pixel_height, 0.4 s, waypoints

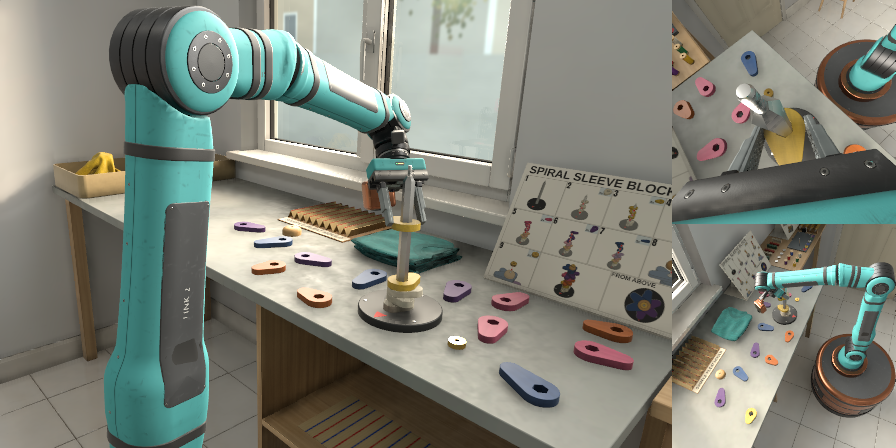R 142 271 973, 16 79 -60, -97 0 -25, 55. Base. Camera 467, 1 28 96, 100 -3 0

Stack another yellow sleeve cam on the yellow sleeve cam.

R400265099494500498494 B500500500
